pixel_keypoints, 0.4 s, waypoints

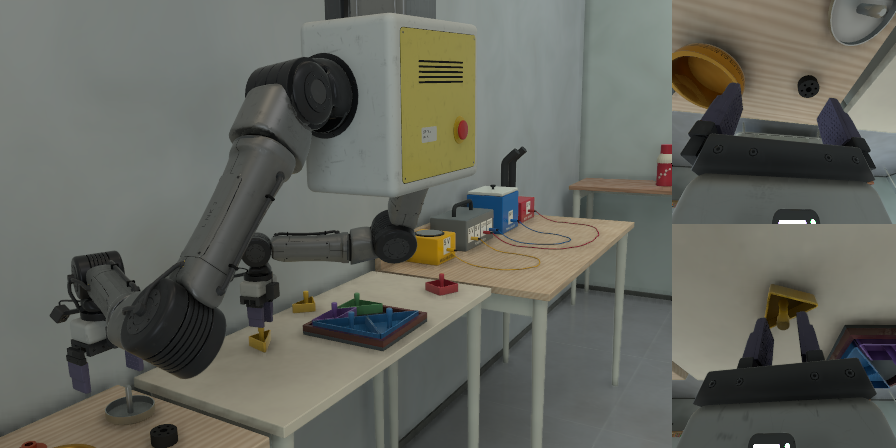R -182 231 1597, 4 98 19, 38 -19 90, 32. L -387 253 1124, 4 98 19, 59 -18 79, 94. Base. Camera 1357, -4 -98 -19

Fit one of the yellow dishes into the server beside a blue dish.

R423584503422658509428652496 L266618500 B500500500
